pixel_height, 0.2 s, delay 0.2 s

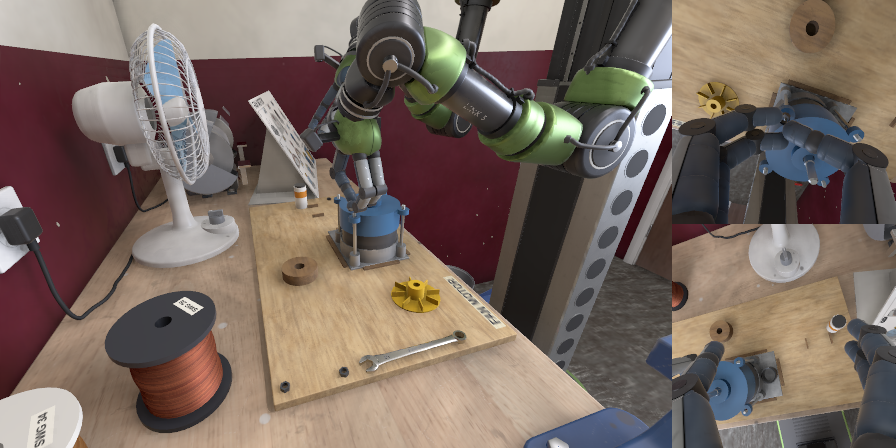R -33 103 652, -55 82 -17, -15 10 98, 122, tips 0 -70 145, 12 69 147, -12 69 147. L 23 195 461, -1 100 0, -50 0 87, 0, tips 0 8 129, 12 -10 132, -12 -2 128. Base. Camera 322, -2 44 90, 100 3 0

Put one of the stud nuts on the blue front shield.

R320127219500500500499t500500500i500500500m500501500 L357204126501499500500t500494496i500510494m500501499 B500500500
